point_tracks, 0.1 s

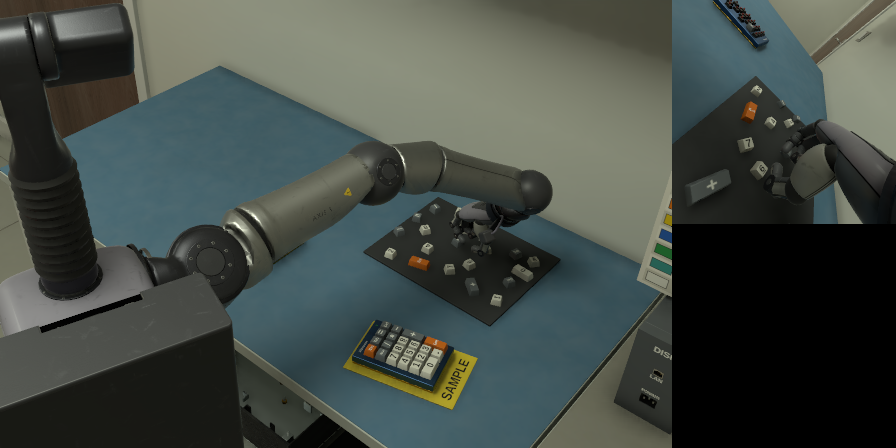R 237 42 1462, -1 78 62, -59 -51 63, 9, tips 15 24 91, 15 54 91, 5 37 62, -9 34 55. Base. Camera 1787, 1 -78 -62
0: (476.0, 192.6, 1.387)
1: (473.5, 251.1, 1.453)
2: (462.3, 242.6, 1.471)
3: (0.015, 0.024, 0.091)
4: (0.015, 0.054, 0.091)
5: (0.005, 0.037, 0.062)
6: (-0.009, 0.034, 0.055)
base: (0.000, 0.000, 0.000)

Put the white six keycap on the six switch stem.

0: (481.1, 198.8, 1.394)
1: (478.4, 256.8, 1.460)
2: (467.8, 248.0, 1.478)
